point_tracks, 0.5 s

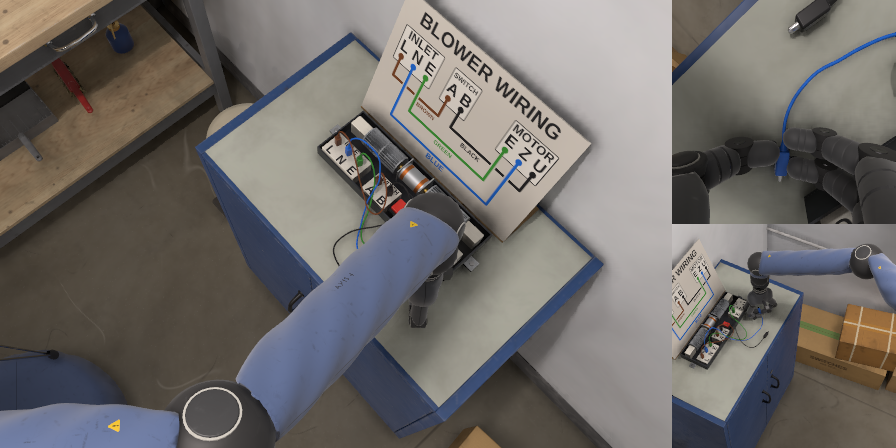R 152 135 1215, 1 36 93, 2 -93 36, 4, tips 0 -16 158, 15 8 159, -15 14 159. Base. Camera 1184, 0 -36 -93
0: (420.6, 275.1, 1.103)
1: (413.2, 298.6, 1.210)
2: (412.9, 286.4, 1.219)
3: (0.000, -0.016, 0.158)
4: (0.015, 0.008, 0.159)
5: (-0.015, 0.014, 0.159)
base: (0.000, 0.000, 0.000)

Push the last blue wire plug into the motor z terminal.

0: (424.2, 273.3, 1.075)
1: (414.7, 293.9, 1.185)
2: (415.0, 283.6, 1.192)
3: (0.000, -0.013, 0.157)
4: (0.015, 0.006, 0.159)
5: (-0.015, 0.010, 0.159)
